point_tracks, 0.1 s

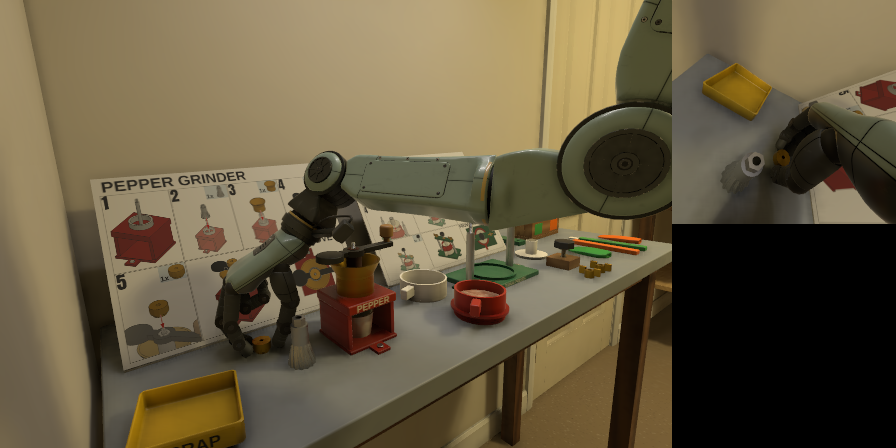R -110 173 550, 4 98 20, -97 8 -22, 27, tips 20 34 148, 31 80 150, 7 79 149, -13 51 68. Camera 1152, -5 -98 -20
0: (255.1, 261.6, 0.526)
1: (277.4, 335.8, 0.555)
2: (245.5, 340.5, 0.544)
3: (0.020, 0.034, 0.148)
4: (0.031, 0.080, 0.150)
5: (0.007, 0.079, 0.149)
6: (-0.013, 0.051, 0.068)

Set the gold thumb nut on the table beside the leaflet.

0: (255.5, 262.5, 0.526)
1: (285.0, 335.5, 0.557)
2: (238.4, 342.5, 0.542)
3: (0.020, 0.019, 0.149)
4: (0.031, 0.089, 0.150)
5: (0.008, 0.088, 0.150)
6: (-0.013, 0.050, 0.074)
